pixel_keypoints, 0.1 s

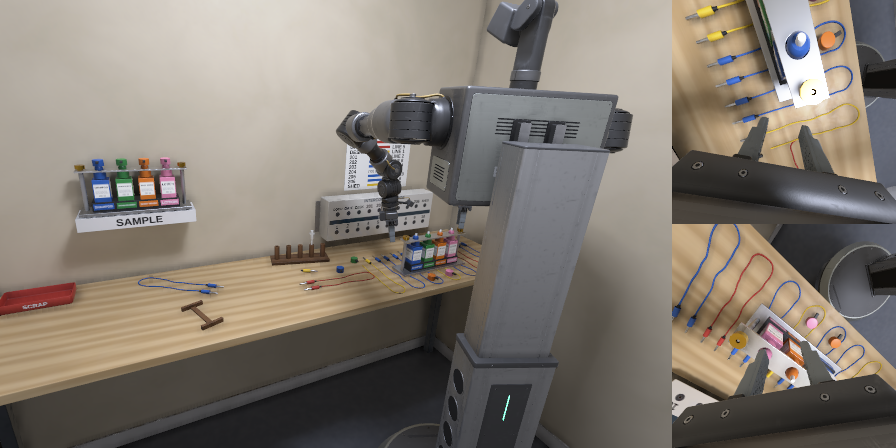R 525 -1 1527, -5 95 32, -16 31 -94, 45. L 231 53 1494, 10 94 32, -5 32 -94, 43. Base. Camera 1477, 5 -94 -33

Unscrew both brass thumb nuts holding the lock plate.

R627456513625495509620500516 L560471493558518493560510492 B500500500
